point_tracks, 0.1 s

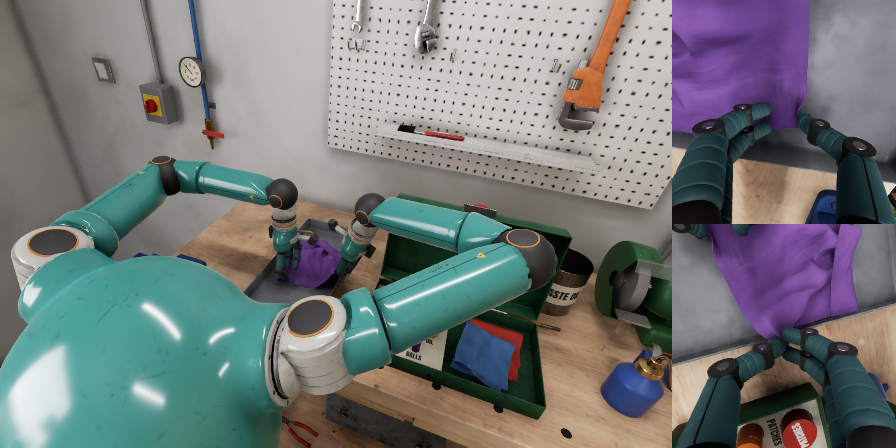R 22 115 911, -22 61 76, 55 -57 62, 0, tips 0 -6 143, 12 6 145, -12 5 144. L -127 120 943, -2 80 60, -28 57 -77, 26, tips 0 22 145, 12 -21 146, -12 -21 147. Base. Camera 665, 5 -83 -55
0: (356.1, 240.7, 0.820)
1: (341.6, 269.9, 0.905)
2: (345.7, 264.9, 0.918)
3: (0.000, -0.006, 0.143)
4: (0.012, 0.006, 0.145)
5: (-0.012, 0.005, 0.144)
10: (284.4, 232.6, 0.871)
11: (284.1, 273.7, 0.925)
12: (290.6, 262.1, 0.960)
13: (0.000, 0.022, 0.145)
14: (0.012, -0.021, 0.146)
15: (-0.012, -0.021, 0.147)
base: (0.000, 0.000, 0.000)

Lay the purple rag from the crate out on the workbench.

0: (356.1, 240.6, 0.821)
1: (341.6, 269.8, 0.906)
2: (345.7, 264.9, 0.918)
3: (0.000, 0.008, 0.135)
4: (0.012, -0.006, 0.139)
5: (-0.012, -0.006, 0.139)
10: (284.0, 233.1, 0.871)
11: (283.6, 274.2, 0.924)
12: (290.3, 262.6, 0.960)
13: (0.000, 0.023, 0.145)
14: (0.012, -0.022, 0.147)
